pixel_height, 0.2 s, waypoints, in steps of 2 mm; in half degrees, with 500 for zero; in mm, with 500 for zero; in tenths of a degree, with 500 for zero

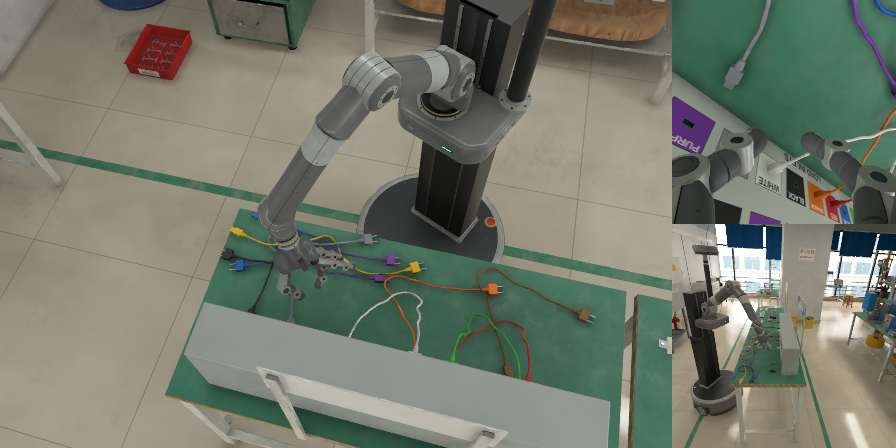R -151 1538 669, 21 93 -31, 84 -1 54, 32, tips 0 -29 176, 30 122 159, 0 27 178, -30 124 157. Base. Camera 2471, -4 87 49, 100 5 0

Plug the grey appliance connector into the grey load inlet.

R288304439500523500501t500500500i500503497m500501501r500501499 B500500500
